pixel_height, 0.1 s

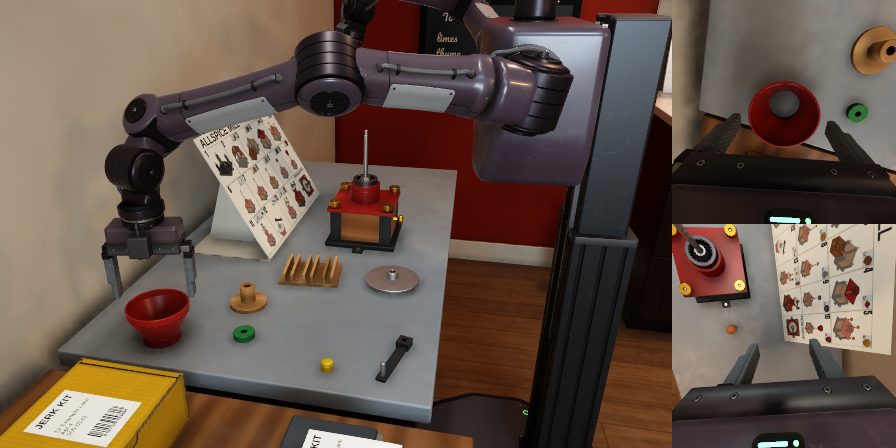R -3 251 1407, -28 95 -14, -94 -24 25, 64. L -304 457 789, 0 100 0, 100 0 3, 110. Base. Camera 553, 0 40 92, 100 1 0

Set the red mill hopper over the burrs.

R335092303 L156299074 B500500500
